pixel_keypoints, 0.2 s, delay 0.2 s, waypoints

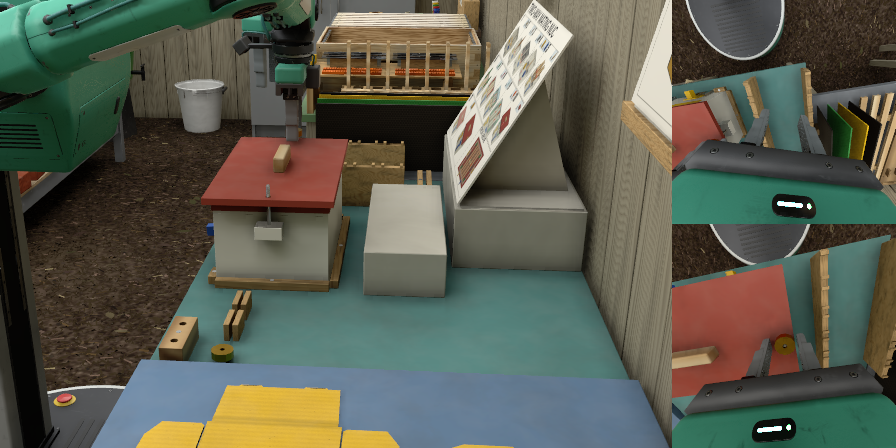R -73 -162 1511, 0 93 36, 8 -36 93, 37. L -129 -278 1655, 0 93 36, 41 -33 85, 43. Base. Camera 1344, 0 -93 -36

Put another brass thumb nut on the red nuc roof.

R456234492454344492458332492 L430186500440277500424286500 B500500500
